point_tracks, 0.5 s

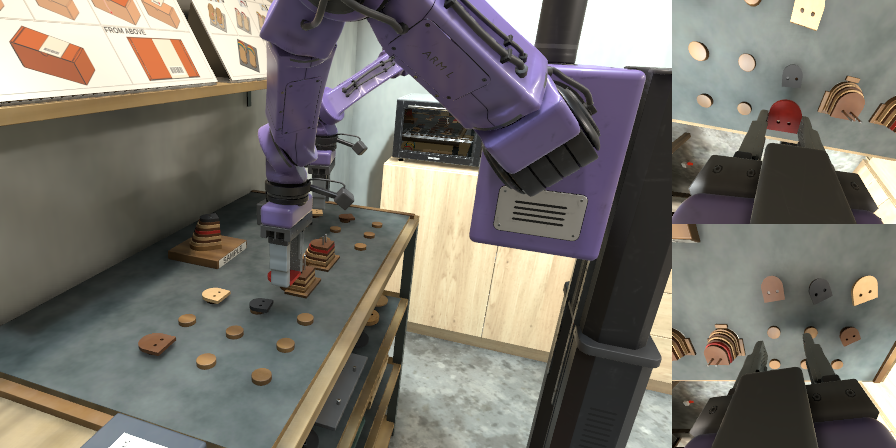R -35 -56 1087, -4 93 35, 13 -35 93, 52. L -79 77 754, -5 94 35, 30 -32 90, 44. Base. Camera 443, 4 -93 -36
0: (321.5, 148.2, 1.044)
1: (317.5, 203.8, 1.053)
2: (322.5, 194.6, 1.120)
10: (286.9, 200.0, 0.713)
11: (293.6, 262.5, 0.783)
12: (278.2, 278.8, 0.726)
base: (0.000, 0.000, 0.000)

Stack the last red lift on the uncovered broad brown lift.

0: (318.5, 149.3, 1.173)
1: (317.5, 198.9, 1.183)
2: (317.1, 190.4, 1.250)
10: (298.3, 170.3, 0.803)
11: (303.6, 228.7, 0.873)
12: (290.4, 240.4, 0.819)
